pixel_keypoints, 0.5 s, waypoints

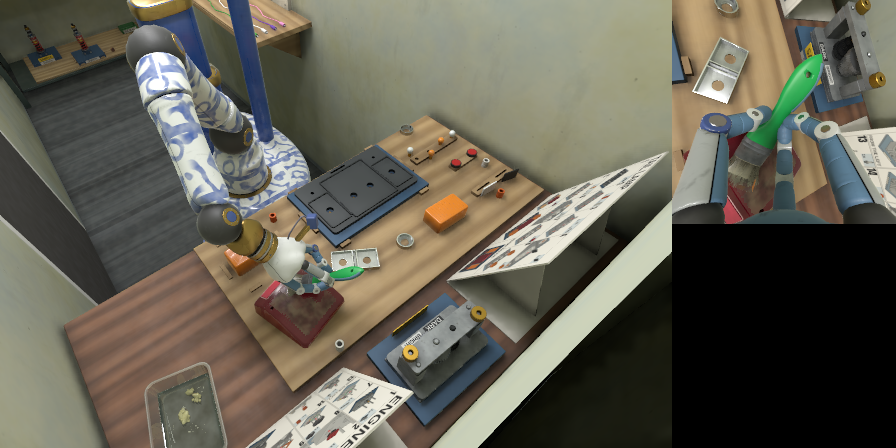R -20 115 794, 69 46 55, -2 78 -63, 9, tips 0 -25 146, 4 5 145, -6 4 144. Base. Camera 1574, -2 -62 -79

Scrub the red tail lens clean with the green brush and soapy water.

R452575482504575489506616469t500536478i464476458m535478461 B500500500
